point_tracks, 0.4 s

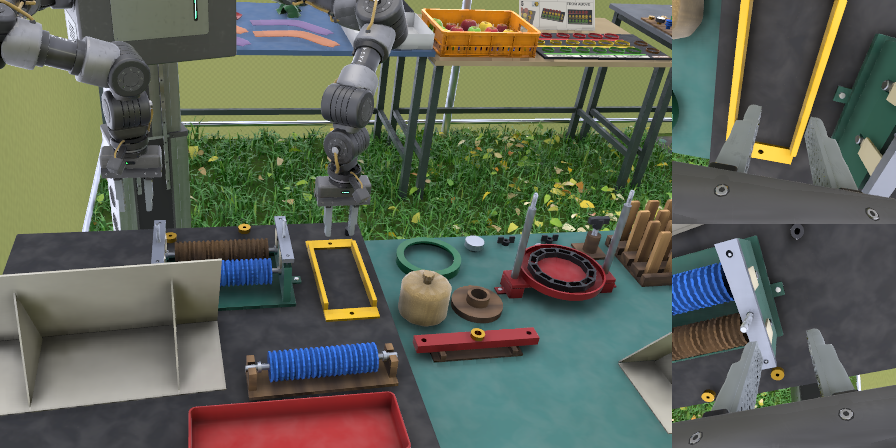R -401 -40 1398, -7 84 54, -98 3 -18, 40. L 8 11 1508, -7 84 54, -98 4 -19, 40. Base. Camera 957, 7 -84 -54
0: (129.6, 149.7, 1.333)
1: (150.3, 202.8, 1.403)
2: (119.0, 203.6, 1.392)
10: (342.6, 179.7, 1.444)
11: (324.8, 228.8, 1.503)
12: (352.1, 227.6, 1.514)
base: (0.000, 0.000, 0.000)

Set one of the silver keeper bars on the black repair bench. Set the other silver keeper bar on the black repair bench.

0: (147.0, 162.4, 1.346)
1: (166.8, 214.4, 1.417)
2: (136.0, 215.4, 1.406)
10: (305.9, 153.4, 1.394)
11: (288.9, 205.2, 1.453)
12: (317.4, 204.3, 1.464)
